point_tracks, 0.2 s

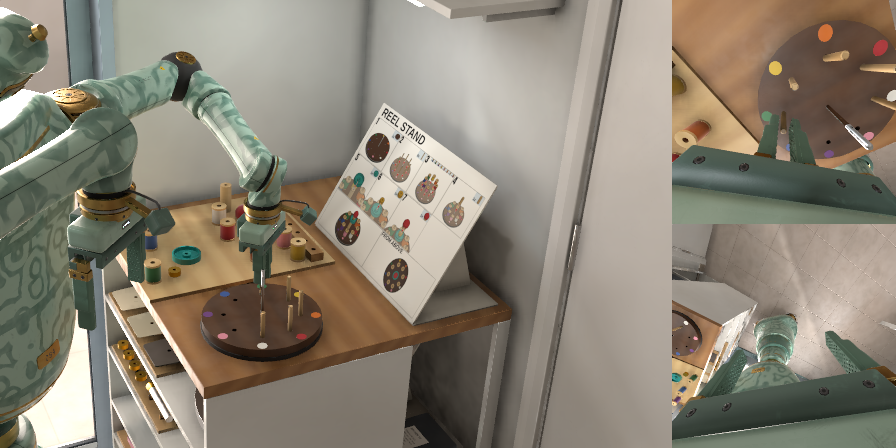R -281 89 1324, -5 88 47, -33 43 -84, 110. L -137 94 1960, -4 88 48, -33 44 -84, 16. Base. Camera 1086, 5 -88 -47
0: (106.5, 209.5, 1.267)
1: (136.8, 269.7, 1.378)
2: (84.0, 320.4, 1.269)
10: (261.8, 216.5, 1.903)
11: (257.5, 278.0, 1.945)
12: (265.0, 268.8, 1.975)
base: (0.000, 0.000, 0.000)

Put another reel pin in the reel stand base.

0: (106.5, 209.6, 1.267)
1: (136.8, 269.8, 1.378)
2: (84.0, 320.5, 1.269)
10: (262.0, 216.5, 1.902)
11: (257.0, 278.7, 1.942)
12: (265.8, 268.0, 1.977)
